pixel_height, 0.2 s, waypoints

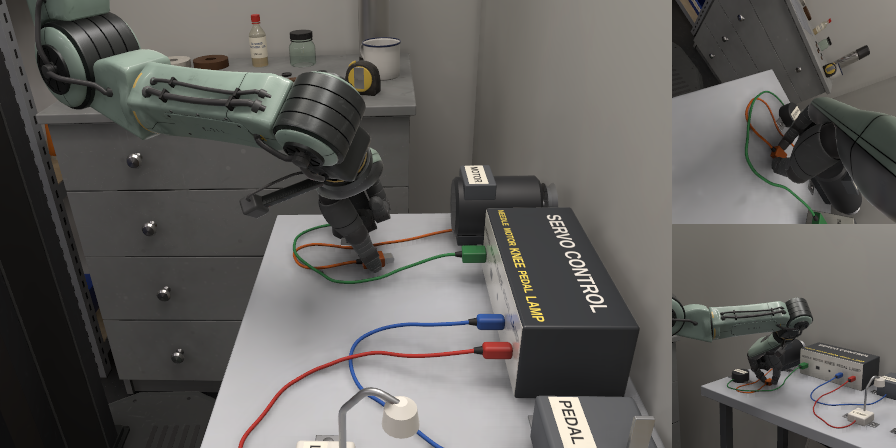R 22 410 680, 35 94 4, -12 0 99, 6, tips 20 37 148, 21 72 150, 8 52 88, -14 49 78. Base. Camera 430, -2 48 88, 100 5 0

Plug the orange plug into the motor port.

R368249022500500500494t500510497i501491497m500500496r500500496 B500500500
